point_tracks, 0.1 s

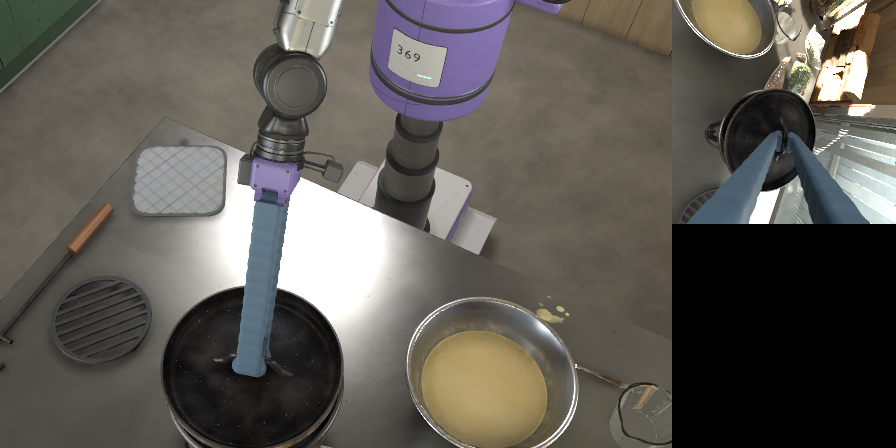R -123 191 1193, -15 92 36, -13 34 -93, 9. Camera 1343, 6 -58 -81
0: (261.6, 279.5, 1.150)
1: (254.0, 347.6, 1.207)
2: (249.6, 357.3, 1.180)

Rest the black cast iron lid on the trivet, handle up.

0: (262.0, 274.8, 1.146)
1: (253.6, 345.1, 1.197)
2: (250.6, 351.6, 1.179)
